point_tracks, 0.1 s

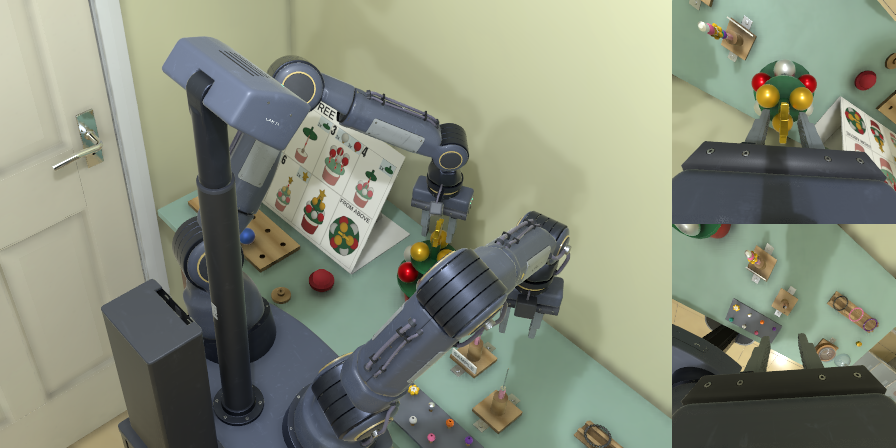R 317 180 1558, -2 71 70, 97 17 -14, 40. L 205 17 1802, -2 71 70, -93 -26 24, 40. Base. Camera 1497, 2 -71 -70
0: (528.7, 280.4, 1.474)
1: (499.7, 323.1, 1.562)
2: (534.2, 329.5, 1.554)
10: (442.6, 187.5, 1.718)
11: (422.5, 227.6, 1.809)
12: (451.1, 235.4, 1.795)
base: (0.000, 0.000, 0.000)

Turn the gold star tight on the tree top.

0: (528.6, 280.4, 1.474)
1: (499.6, 323.1, 1.562)
2: (534.1, 329.5, 1.554)
10: (442.5, 186.9, 1.717)
11: (422.2, 227.0, 1.809)
12: (451.2, 234.9, 1.794)
